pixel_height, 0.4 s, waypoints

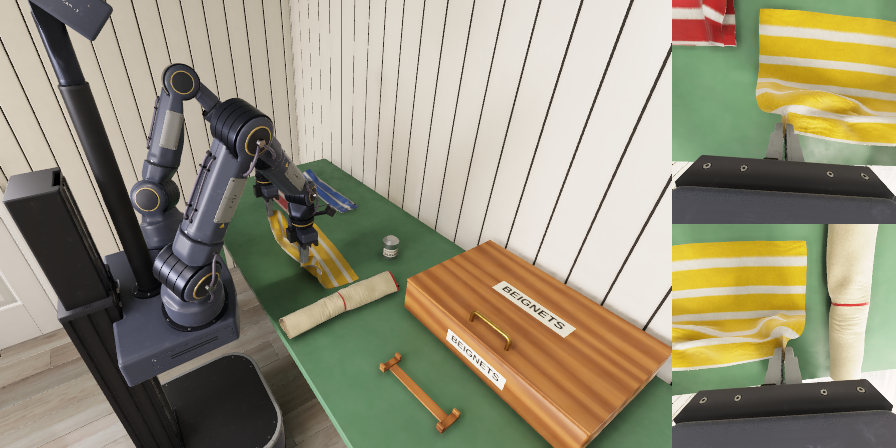R -100 680 859, -1 100 0, 47 0 -88, 3. L -244 681 1125, -1 100 0, 47 1 -88, 3. Base. Camera 794, 0 55 84, 100 1 0

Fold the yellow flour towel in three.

R309252124500500500501 L273207124499500500501
